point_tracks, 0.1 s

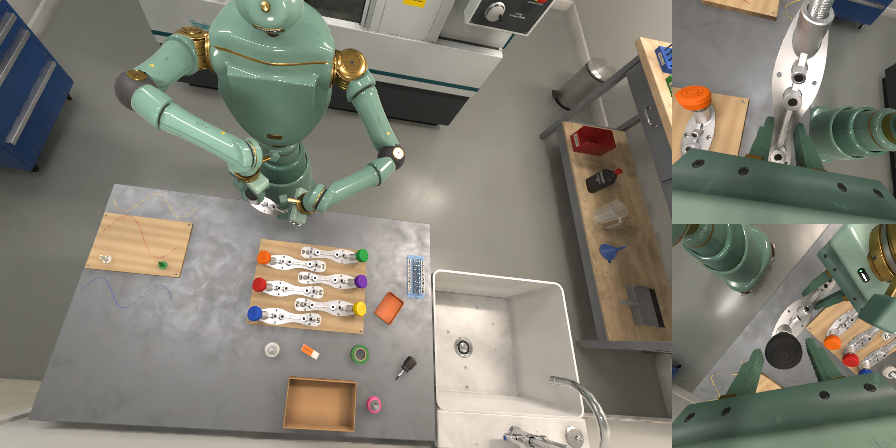R -255 -100 971, -14 33 93, 77 63 -11, 59. L -187 -41 1098, -69 16 71, 15 -92 36, 27. Base. Camera 1151, 14 -34 -93
0: (247.0, 171.7, 0.859)
1: (242.3, 182.6, 0.976)
2: (261.3, 198.5, 0.967)
10: (302.3, 204.0, 1.013)
11: (282.5, 204.9, 1.106)
12: (279.6, 217.3, 1.089)
base: (0.000, 0.000, 0.000)

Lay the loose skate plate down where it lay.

0: (247.3, 172.0, 0.861)
1: (247.5, 179.8, 0.983)
2: (256.3, 201.8, 0.963)
10: (302.4, 203.9, 1.012)
11: (281.7, 208.3, 1.101)
12: (280.4, 213.6, 1.093)
